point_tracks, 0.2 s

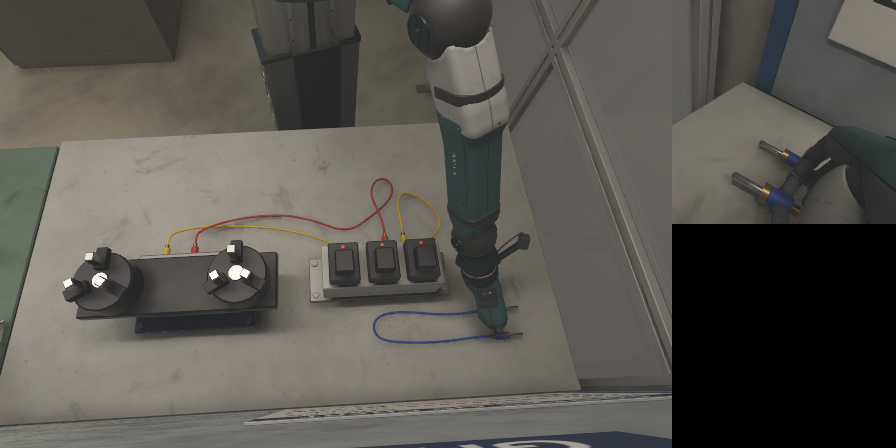R 333 182 833, 34 28 90, 6 95 -31, 2, tips 18 34 106, 18 58 107, 7 44 64. Base. Camera 844, -1 -39 -92
0: (493.2, 303.8, 0.726)
1: (491.3, 303.8, 0.837)
2: (493.2, 314.2, 0.830)
3: (0.018, 0.034, 0.106)
4: (0.018, 0.058, 0.107)
5: (0.007, 0.044, 0.064)
base: (0.000, 0.000, 0.000)

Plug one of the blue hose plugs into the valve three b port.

0: (498.6, 299.9, 0.701)
1: (496.1, 300.5, 0.812)
2: (498.0, 310.6, 0.805)
3: (0.019, 0.042, 0.102)
4: (0.021, 0.049, 0.103)
5: (0.007, 0.045, 0.062)
base: (0.000, 0.000, 0.001)
